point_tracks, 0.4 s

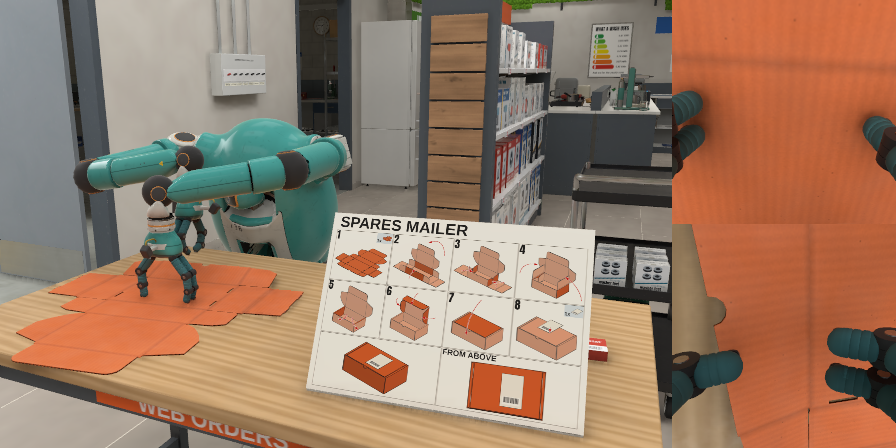R -367 75 1561, -1 100 9, -28 8 -96, 46, tips 0 -32 130, 12 31 130, -12 31 130. L -387 157 1416, 1 98 22, -96 -5 28, 100, tips 0 59 145, 12 -57 147, -12 -58 146. Base. Camera 501, -1 -97 -24
0: (188.7, 205.0, 1.550)
1: (195.6, 251.0, 1.592)
2: (182.2, 254.3, 1.529)
3: (0.000, -0.032, 0.130)
4: (0.012, 0.031, 0.130)
5: (-0.012, 0.031, 0.130)
10: (161.7, 240.9, 1.390)
11: (142.7, 289.7, 1.433)
12: (188.9, 294.0, 1.399)
13: (0.000, 0.059, 0.145)
14: (0.012, -0.057, 0.147)
15: (-0.012, -0.058, 0.146)
base: (0.000, 0.000, 0.000)

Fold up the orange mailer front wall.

0: (197.3, 216.9, 1.606)
1: (200.5, 263.3, 1.631)
2: (187.8, 263.2, 1.568)
4: (0.012, 0.032, 0.131)
5: (-0.012, 0.032, 0.131)
10: (163.6, 250.2, 1.395)
11: (147.3, 298.4, 1.438)
12: (187.4, 302.8, 1.408)
13: (0.000, 0.057, 0.146)
14: (0.012, -0.056, 0.148)
15: (-0.012, -0.047, 0.148)
